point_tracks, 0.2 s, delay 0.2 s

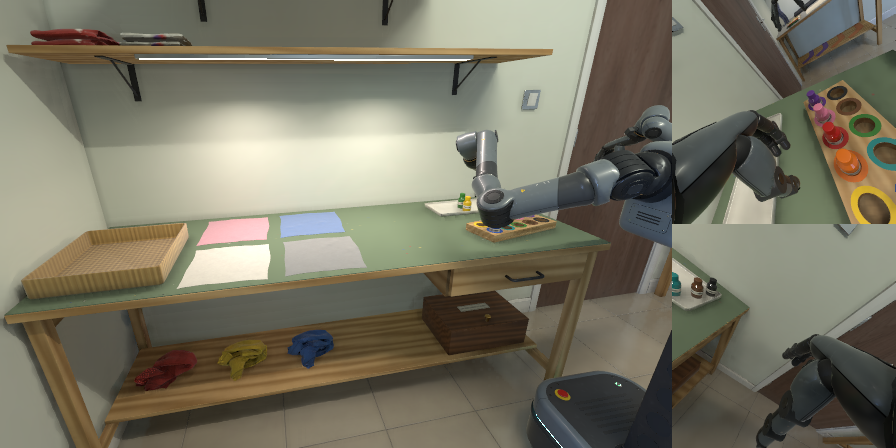R 1101 -229 1337, 2 94 35, -17 -35 92, 96, tips 17 -13 122, 29 106 123, 6 107 125, -18 107 121. L 573 -127 1303, 3 94 34, -80 22 -55, 40, tips 16 -18 124, 26 -74 124, 6 -74 124, -13 -40 67. Base. Camera 489, -2 -93 -36
0: (616.1, 135.8, 1.295)
1: (621.7, 169.2, 1.284)
2: (594.9, 163.8, 1.391)
3: (0.017, -0.013, 0.122)
4: (0.029, 0.106, 0.123)
5: (0.006, 0.107, 0.125)
6: (-0.018, 0.107, 0.121)
10: (484.5, 160.1, 1.262)
11: (476.3, 192.0, 1.286)
12: (484.7, 189.4, 1.319)
13: (0.016, -0.018, 0.124)
14: (0.026, -0.074, 0.124)
15: (0.006, -0.074, 0.124)
16: (-0.013, -0.040, 0.067)
base: (0.000, 0.000, 0.000)

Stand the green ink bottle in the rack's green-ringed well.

0: (616.1, 135.9, 1.295)
1: (621.7, 169.2, 1.284)
2: (594.8, 163.8, 1.391)
10: (475.1, 156.1, 1.349)
11: (468.6, 186.2, 1.372)
12: (474.6, 183.4, 1.411)
13: (0.016, -0.018, 0.123)
15: (0.006, -0.075, 0.124)
16: (-0.013, -0.040, 0.066)
